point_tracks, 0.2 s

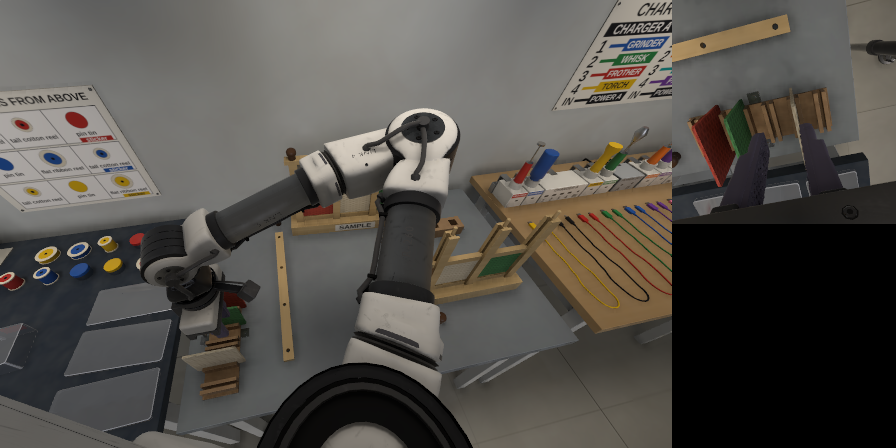R -220 191 528, 0 67 74, 19 73 -65, 28. Base. Head 14 48. Camera 1454, 0 -67 -74
0: (198.7, 291.9, 0.439)
1: (222.5, 310.0, 0.544)
2: (220.5, 333.9, 0.512)
base: (0.000, 0.000, 0.000)
head: (0.243, 0.837)

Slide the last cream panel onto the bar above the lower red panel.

0: (177.7, 310.7, 0.453)
1: (204.4, 324.7, 0.558)
2: (201.5, 348.8, 0.527)
